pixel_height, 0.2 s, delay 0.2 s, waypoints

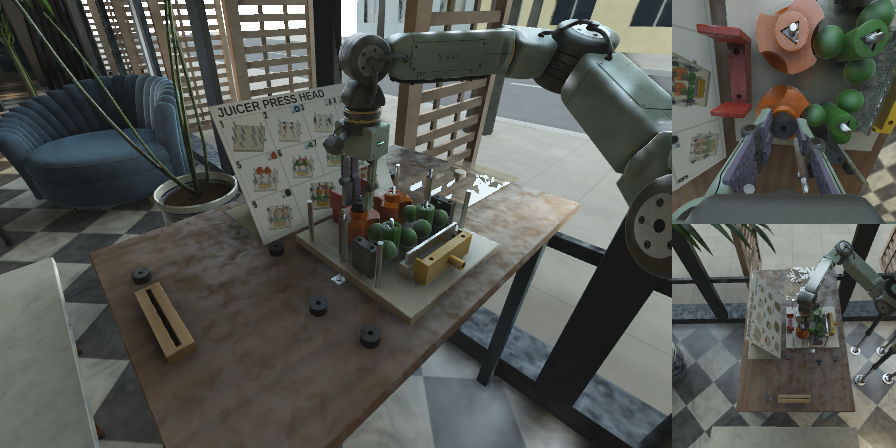R 42 307 568, 0 100 0, 72 0 -69, 29. Base. Camera 422, -1 54 84, 100 1 0

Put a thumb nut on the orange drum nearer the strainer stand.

R358197114500599500492 B501500500
